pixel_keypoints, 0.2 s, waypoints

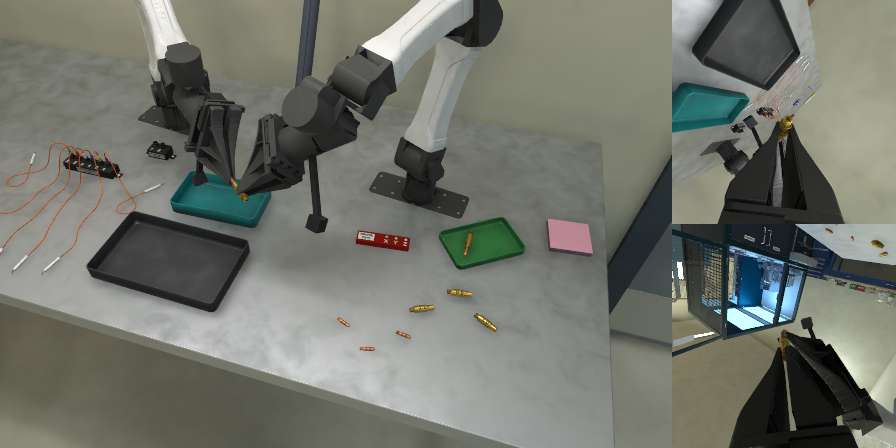R -174 -74 869, 54 64 -55, 76 -9 64, 5. L -143 -53 840, -85 28 45, -51 -27 -82, 11. Camera 763, 0 -69 -73

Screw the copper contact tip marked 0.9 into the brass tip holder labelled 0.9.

R364368500389435510398423492 L472411500404445502414453498
